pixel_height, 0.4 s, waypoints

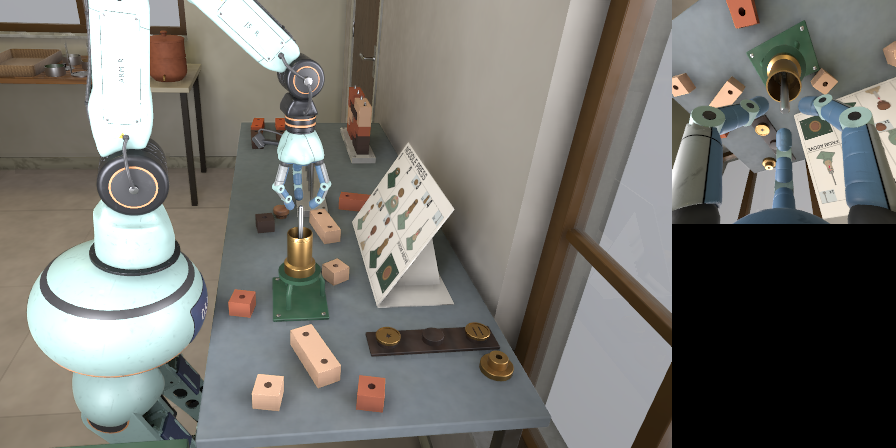R -54 474 956, 1 100 -1, 75 0 66, 36, tips 0 -26 147, 22 13 147, -22 13 146. Base. Camera 728, 2 48 87, 100 -4 0

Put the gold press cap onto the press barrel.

R303197259500497500507t500494500i506503500m495503500 B500500500
